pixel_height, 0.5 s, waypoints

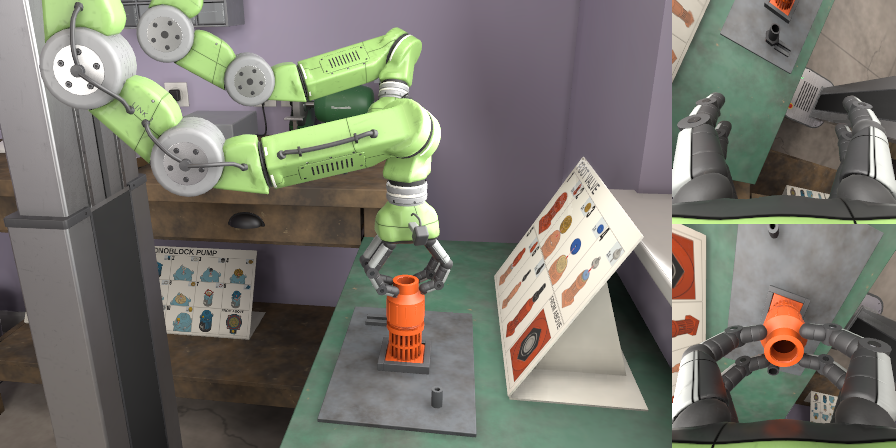R 96 433 871, 0 100 0, -99 0 -16, 31, tips 18 -24 131, 18 23 131, -18 23 130, -18 -23 131. L 84 328 1181, -16 88 -44, -94 -27 -21, 126, tips 18 74 147, 18 -74 147, -18 -74 147, -18 74 147. Base. Camera 564, -1 34 94, 100 3 0

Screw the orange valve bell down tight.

R405290130500366501499t500500500i500500500m500500500r500500500 L382172235500500500500 B500500500
